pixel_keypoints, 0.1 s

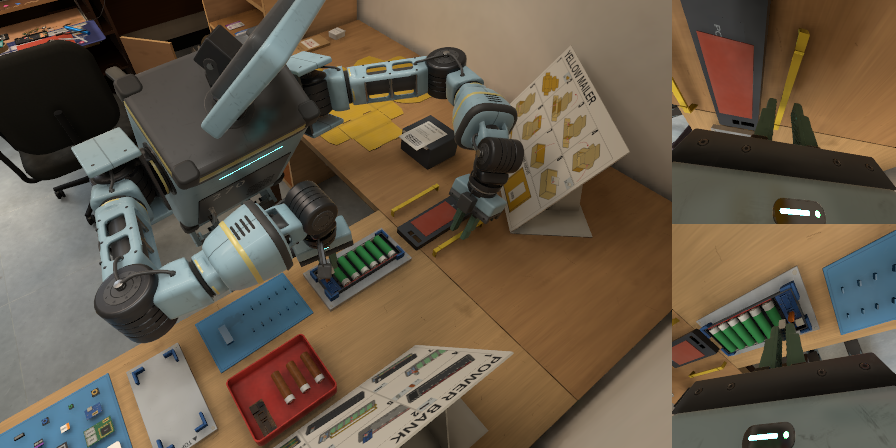R -14 85 870, 14 54 83, -92 38 -10, 8. L 292 13 963, -17 73 67, 57 62 -54, 22. Base. Camera 802, -4 -64 -77

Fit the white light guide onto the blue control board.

R483530485498566490489574489 L643447500
